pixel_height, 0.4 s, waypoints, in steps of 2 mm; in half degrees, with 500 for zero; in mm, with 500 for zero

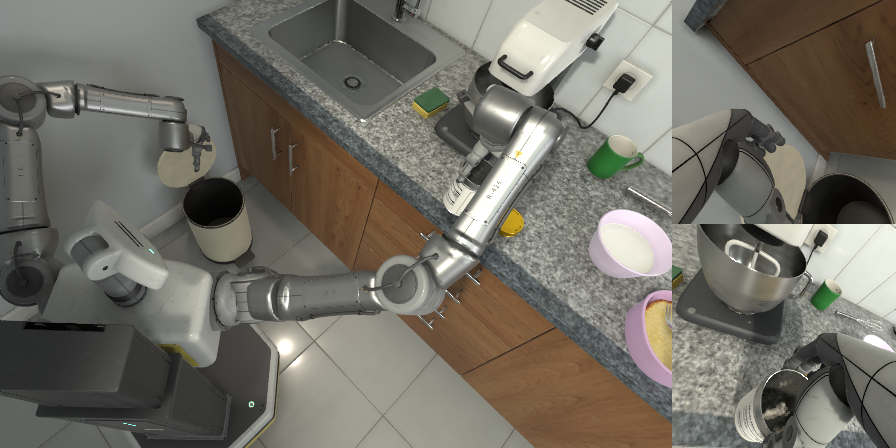R 367 686 547, -20 98 -5, 90 21 39, 71, tips 12 10 134, 26 95 135, 7 99 136, -11 93 131. L -354 1057 867, 0 100 3, -1 3 -100, 104, tips 9 10 133, 25 -112 135, 6 -113 135, -11 -113 132. Camera 1744, 7 86 50, 100 -8 0

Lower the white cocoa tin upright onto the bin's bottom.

R437189537501472499486t501527496i498483499m500492500r500497500 L171144377486490499500t500500500
